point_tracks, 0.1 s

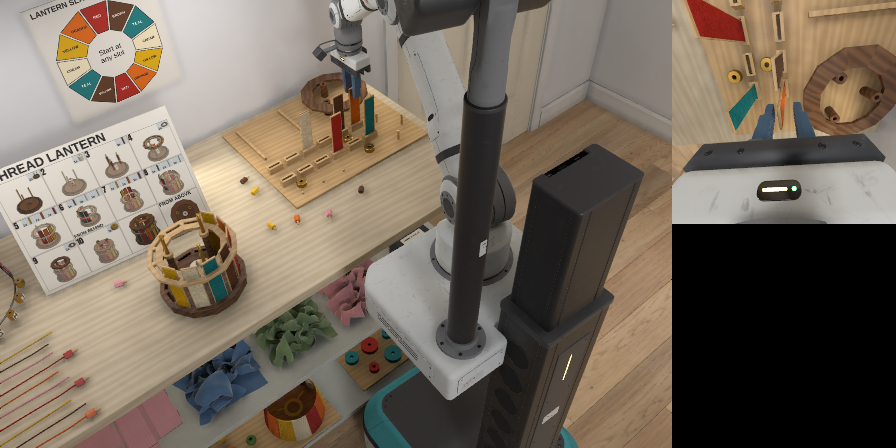R 44 -357 1660, 8 69 72, -59 -55 59, 26. Base. Camera 1092, -9 -69 -72
0: (348.4, 49.3, 1.574)
1: (356.8, 92.9, 1.647)
2: (346.4, 85.7, 1.674)
base: (0.000, 0.000, 0.000)

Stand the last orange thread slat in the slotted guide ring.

0: (348.4, 49.4, 1.574)
1: (353.8, 90.9, 1.655)
2: (349.2, 87.7, 1.667)
